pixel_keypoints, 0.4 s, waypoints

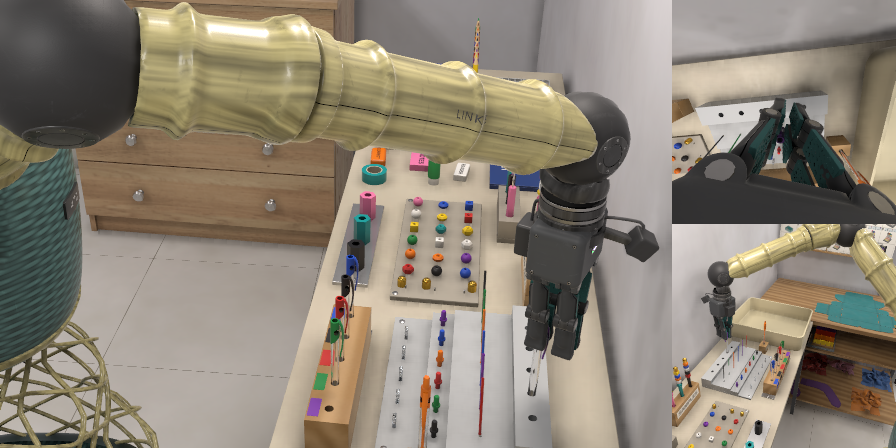R 232 116 983, 1 85 52, -52 45 -73, 9. Camera 744, 0 -85 -52

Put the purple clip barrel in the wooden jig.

R731497489720634487714648493
